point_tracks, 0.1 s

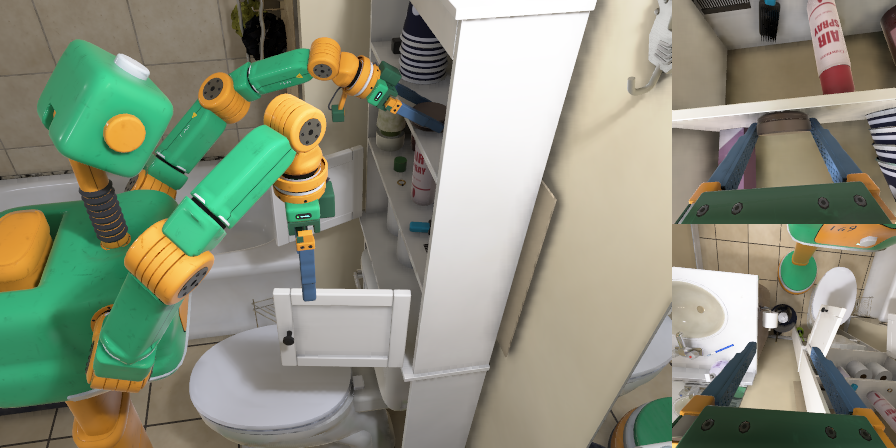R -42 60 756, 2 75 66, -14 -65 75, 80. L 174 -202 1009, 85 32 43, -13 -65 75, 72. Camera 1819, -1 -76 -66
0: (299.6, 198.6, 0.677)
1: (308.5, 293.9, 0.719)
2: (301.1, 242.3, 0.793)
10: (376.3, 85.7, 0.958)
11: (423.2, 101.2, 1.044)
12: (436.2, 126.5, 0.975)

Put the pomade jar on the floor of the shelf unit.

0: (299.4, 198.6, 0.677)
1: (308.5, 293.8, 0.719)
2: (301.0, 242.2, 0.793)
10: (376.6, 85.8, 0.958)
11: (424.1, 102.4, 1.040)
12: (435.7, 125.1, 0.979)
